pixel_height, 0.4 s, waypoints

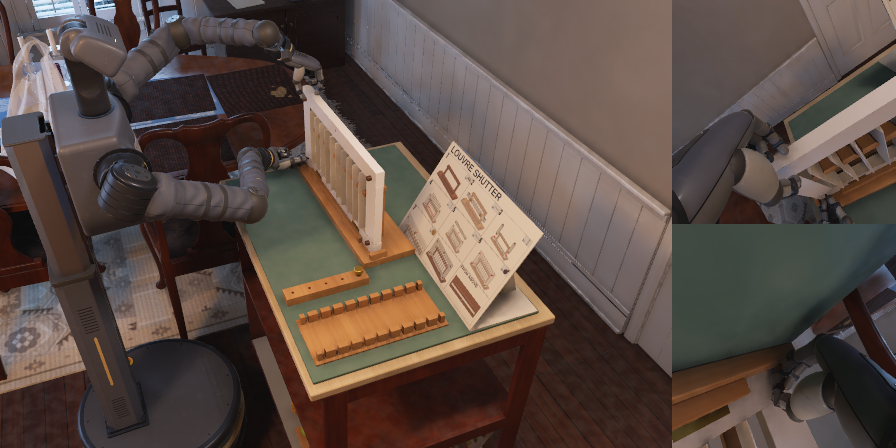R -119 1128 1734, 92 7 38, -34 64 69, 4, tips 15 36 124, 24 55 125, 6 56 124, -10 43 56, -22 41 51. L -84 874 1698, 4 100 1, -92 4 -39, 17, tips 15 -23 124, 15 -67 125, 6 -43 74, -10 -40 66, -21 -39 59. Base. Camera 1191, -1 63 78, 100 1 0

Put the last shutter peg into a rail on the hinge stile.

R302159060500500500510t500494500i500507500m500507500r500500501l500500500 L309097299499500505503t500500500i499494502m500500499r500500500l500500500 B500500500
